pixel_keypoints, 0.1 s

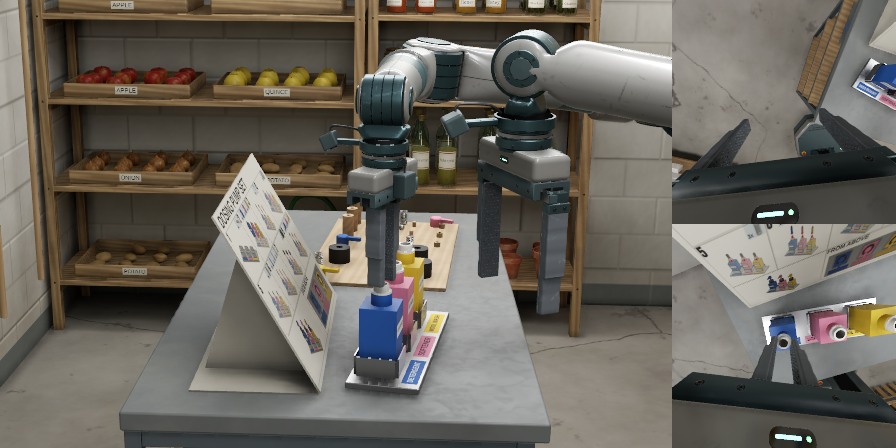R 67 75 1644, 0 96 27, 52 -23 82, 24. L 213 71 1318, 0 96 27, -36 -26 90, 128. Base. Camera 679, 0 -96 -27

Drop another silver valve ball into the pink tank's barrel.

R547429505538552505553541505 L683440500648561500711618500 B500500500
